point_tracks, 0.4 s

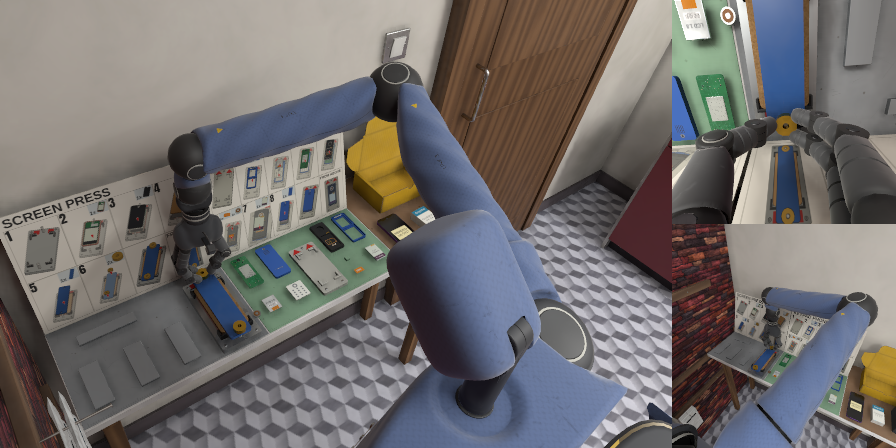R -324 112 1293, -9 73 68, -87 27 -40, 16, tips 0 -21 176, 15 18 178, -15 18 178. Base. Camera 1057, 9 -72 -69
0: (197.7, 234.1, 1.211)
1: (209.1, 266.9, 1.300)
2: (194.6, 271.5, 1.285)
3: (0.000, -0.021, 0.176)
4: (0.015, 0.018, 0.178)
5: (-0.015, 0.018, 0.178)
base: (0.000, 0.000, 0.000)

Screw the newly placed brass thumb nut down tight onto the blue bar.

0: (197.0, 234.3, 1.209)
1: (205.9, 268.9, 1.294)
2: (197.2, 269.9, 1.289)
3: (0.000, 0.003, 0.166)
4: (0.015, 0.002, 0.172)
5: (-0.015, 0.001, 0.171)
